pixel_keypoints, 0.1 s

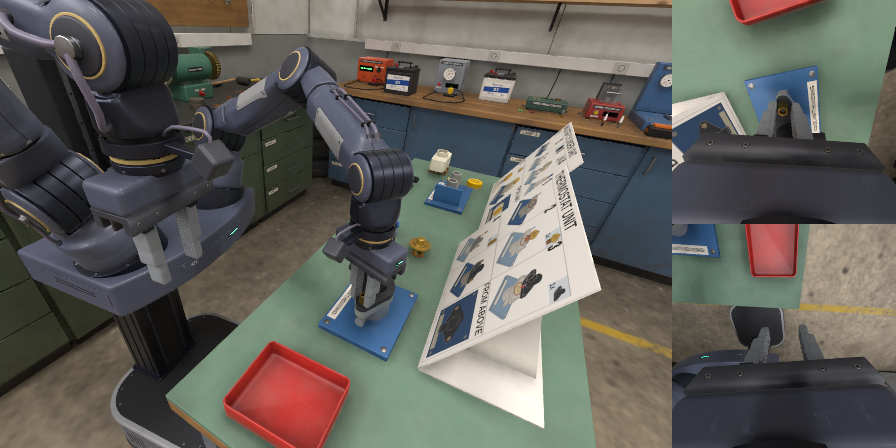R -189 42 378, -6 84 54, -36 48 -80, 40. L 47 122 550, -6 84 54, -70 -42 58, 20. Camera 493, 6 -84 -54

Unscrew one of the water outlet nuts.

R316410500 L534519500521599490531608510
